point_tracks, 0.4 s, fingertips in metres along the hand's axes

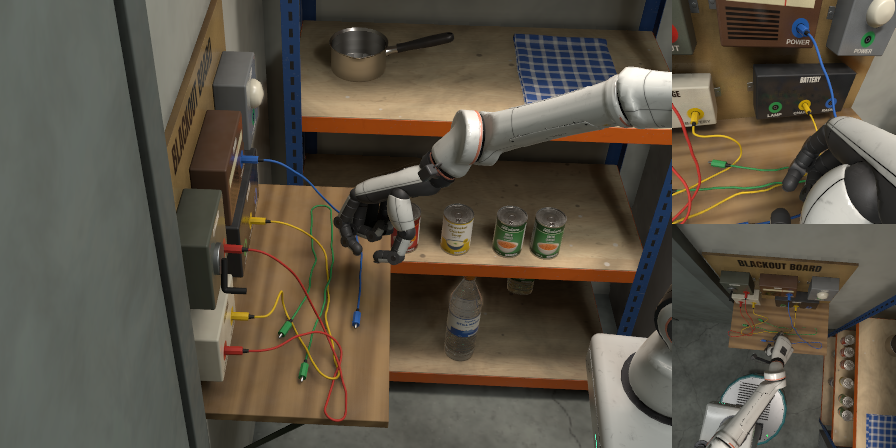R 55 62 1556, -20 94 28, -81 -32 50, 11, tips 24 44 154, 25 90 157, 9 62 105, -14 57 94, -30 55 85. Base. Camera 1160, 1 -76 -65
0: (381.1, 193.4, 1.522)
1: (373.7, 261.3, 1.548)
2: (359.3, 255.4, 1.563)
3 thumb: (0.024, 0.044, 0.154)
4 index: (0.025, 0.090, 0.157)
5 middle: (0.009, 0.062, 0.105)
6 ring: (-0.014, 0.057, 0.094)
7 little: (-0.030, 0.055, 0.085)
base: (0.000, 0.000, 0.000)

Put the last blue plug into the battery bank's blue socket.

0: (382.2, 217.7, 1.544)
1: (375.5, 283.6, 1.574)
2: (360.7, 278.0, 1.586)
5 middle: (0.008, 0.061, 0.105)
